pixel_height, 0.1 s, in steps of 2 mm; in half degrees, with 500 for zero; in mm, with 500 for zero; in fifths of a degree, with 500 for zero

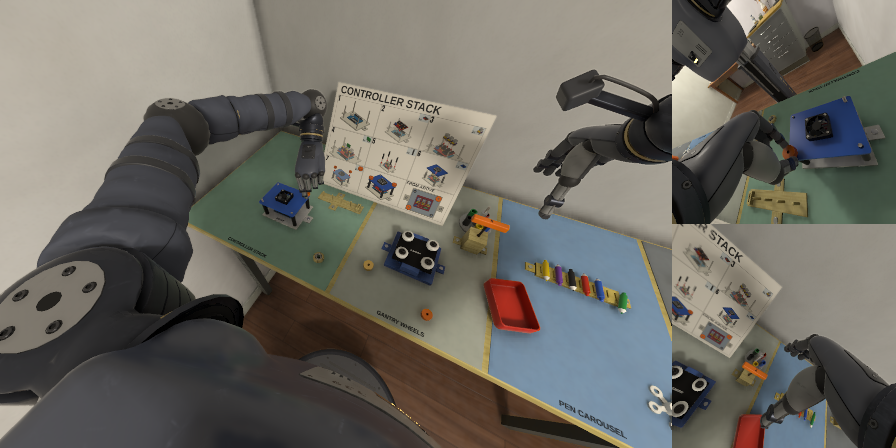R 355 269 276, 0 100 0, 45 0 89, 96, tips 15 -12 123, 21 106 124, 4 106 125, -13 107 122, -28 104 102. L -84 462 461, -1 100 -9, 8 9 99, 7, tips 20 -31 124, 15 -62 125, 7 -45 63, -10 -43 55, -22 -42 51. Head 27 53. Camera 1361, 0 80 60, 100 0 0

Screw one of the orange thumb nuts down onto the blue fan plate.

R545187546500500500500 L305190450501500500493t498480492i504520492m500500500r500501500l501501500
